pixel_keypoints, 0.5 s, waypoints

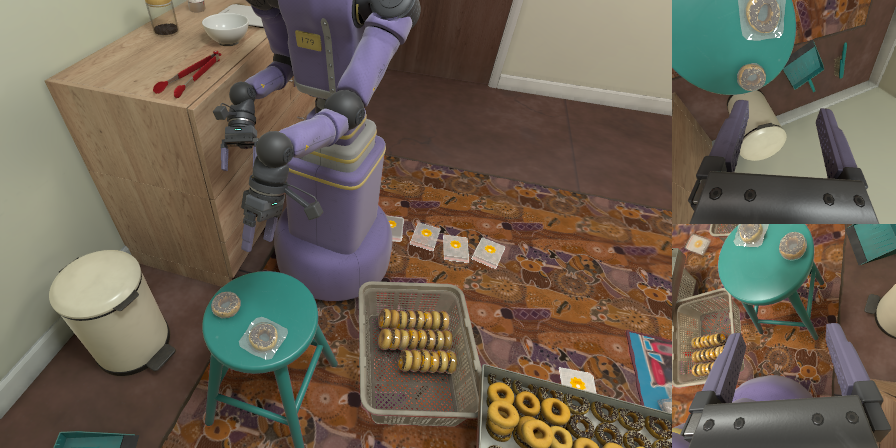R -232 -143 1023, 0 99 -12, -99 1 14, 68. L -148 29 805, -23 89 38, -46 25 -85, 57. Camera 1252, 2 -71 -70

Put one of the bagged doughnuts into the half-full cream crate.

R411386559425453561393454560 L437488580
